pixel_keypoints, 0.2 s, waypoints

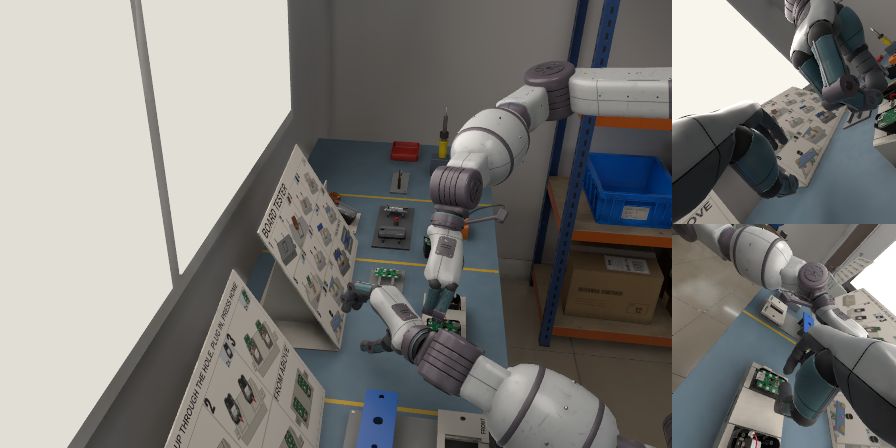R 201 177 1290, -9 87 49, -30 45 -84, 5, tips 24 40 134, 26 77 136, 9 54 93. L 48 190 1234, -51 37 78, 29 92 -24, 57, tips 21 -19 153, 30 -97 155, 5 -97 154. Base. Camera 1660, 0 -87 -49

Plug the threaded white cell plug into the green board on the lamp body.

R619559497601628497599635501t500500500i500499500m500500500 L562623500531677500518619500t500500500i500500500m500500501 B500500500
